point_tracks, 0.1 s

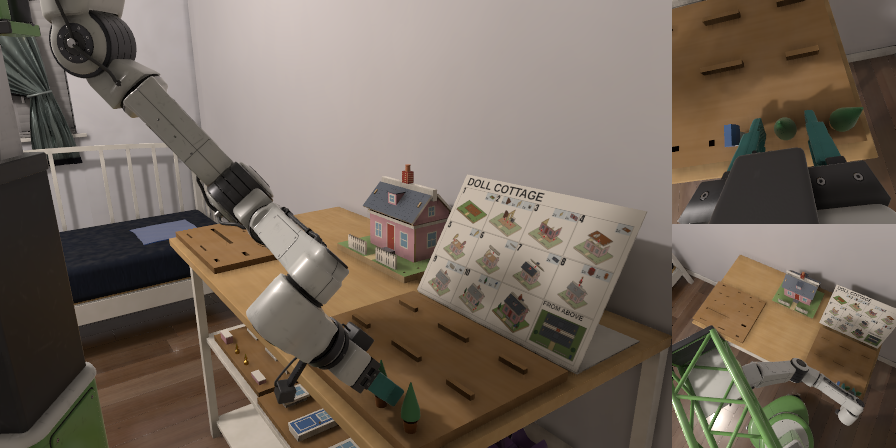R 68 244 775, 61 58 55, 52 23 -82, 52. Base. Camera 1314, -3 -96 -29
0: (331.6, 348.3, 0.709)
1: (366.2, 372.1, 0.804)
2: (394.2, 395.2, 0.745)
base: (0.000, 0.000, 0.000)

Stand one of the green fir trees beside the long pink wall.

0: (331.9, 353.4, 0.711)
1: (368.1, 378.2, 0.802)
2: (392.1, 398.2, 0.752)
